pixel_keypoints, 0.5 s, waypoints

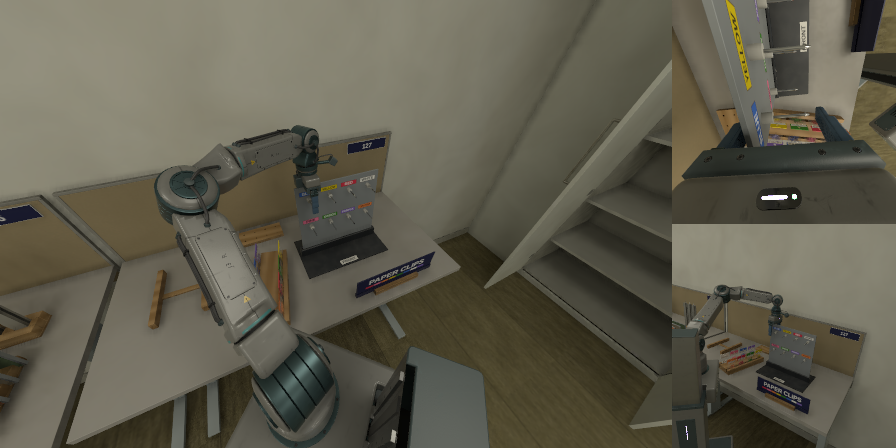R -90 -76 797, 1 76 65, 41 59 -70, 89. Base. Head -69 43. Camera 787, 0 -73 -68

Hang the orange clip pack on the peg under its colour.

R471421497469454502480481492 B500500500 E501500
